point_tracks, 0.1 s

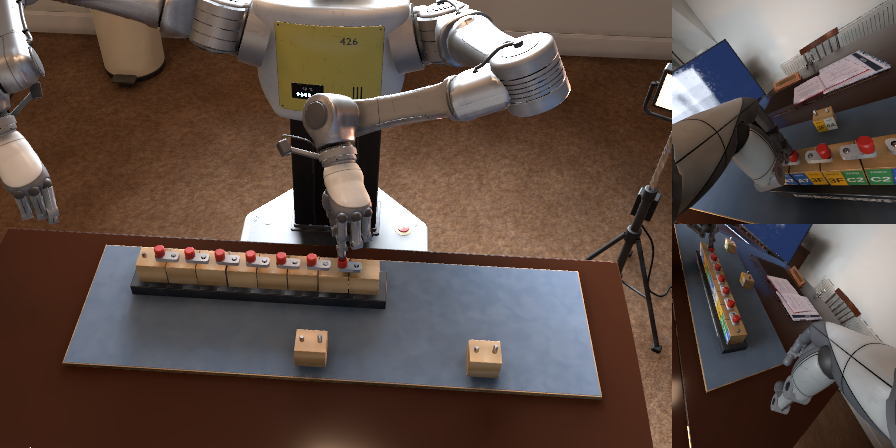R -492 -21 1309, 0 69 73, 59 59 -55, 16, tips 16 28 123, 17 74 124, 6 47 80, -11 43 71. L 11 45 1337, 0 87 49, -34 -46 82, 0, tips 22 -47 87, 18 -53 135, 7 -47 80, -11 -43 72. Base. Camera 1116, 1 -69 -72
0: (24.3, 157.5, 1.222)
1: (40.7, 204.5, 1.319)
2: (48.8, 216.7, 1.299)
3: (0.016, 0.028, 0.123)
4: (0.017, 0.074, 0.124)
5: (0.006, 0.047, 0.080)
6: (-0.011, 0.043, 0.071)
10: (341.4, 187.3, 1.278)
11: (339.3, 246.4, 1.346)
12: (343.3, 252.1, 1.329)
13: (0.022, -0.047, 0.087)
14: (0.018, -0.053, 0.135)
15: (0.007, -0.047, 0.080)
16: (-0.011, -0.043, 0.072)
base: (0.000, 0.000, 0.000)

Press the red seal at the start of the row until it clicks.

0: (24.4, 155.7, 1.222)
1: (40.8, 203.0, 1.319)
2: (48.8, 215.2, 1.299)
3: (0.016, 0.028, 0.122)
4: (0.017, 0.073, 0.123)
6: (-0.010, 0.043, 0.071)
10: (329.6, 182.2, 1.273)
11: (327.2, 241.6, 1.341)
12: (330.5, 247.4, 1.324)
13: (0.023, -0.047, 0.087)
